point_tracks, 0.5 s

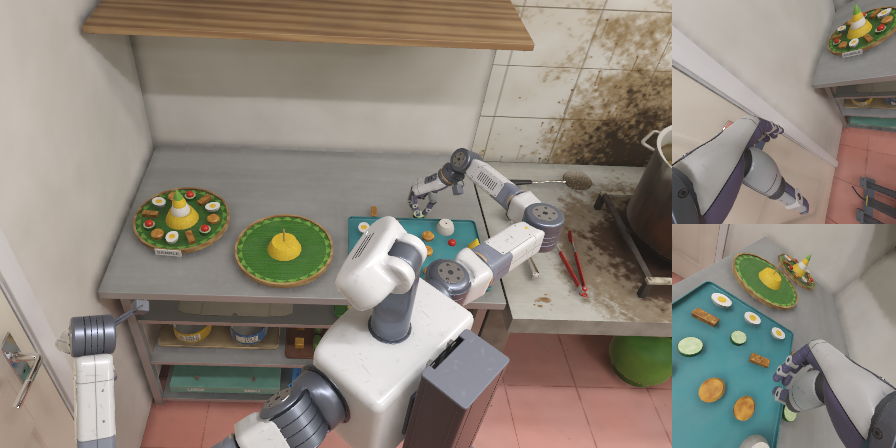R 263 -41 1765, -3 73 68, -99 -14 10, 5, tips 15 35 125, 24 54 126, 6 57 126, -10 40 66, -22 39 59. L -493 276 1174, -4 73 68, 72 50 -49, 96, tips 15 12 123, 21 -106 124, 4 -106 125, -13 -107 122, -28 -104 102. Base. Camera 1268, 4 -73 -68
0: (425.2, 179.8, 1.683)
1: (423.8, 210.5, 1.764)
2: (415.6, 209.4, 1.766)
3: (0.015, 0.035, 0.125)
4: (0.024, 0.054, 0.126)
5: (0.006, 0.057, 0.126)
6: (-0.010, 0.040, 0.066)
7: (-0.022, 0.039, 0.059)
10: (81.0, 320.8, 1.092)
11: (111.0, 374.0, 1.146)
12: (82.4, 339.6, 1.203)
13: (0.015, 0.012, 0.123)
14: (0.021, -0.106, 0.124)
15: (0.004, -0.106, 0.125)
16: (-0.013, -0.107, 0.122)
17: (-0.028, -0.104, 0.102)
base: (0.000, 0.000, 0.000)

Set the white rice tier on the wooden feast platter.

0: (434.5, 180.8, 1.696)
1: (442.2, 213.3, 1.771)
2: (414.9, 208.5, 1.783)
3: (0.015, 0.004, 0.125)
4: (0.024, 0.086, 0.126)
5: (0.007, 0.089, 0.126)
7: (-0.021, 0.039, 0.059)
10: (81.0, 320.8, 1.092)
11: (111.0, 374.0, 1.146)
12: (82.3, 339.6, 1.203)
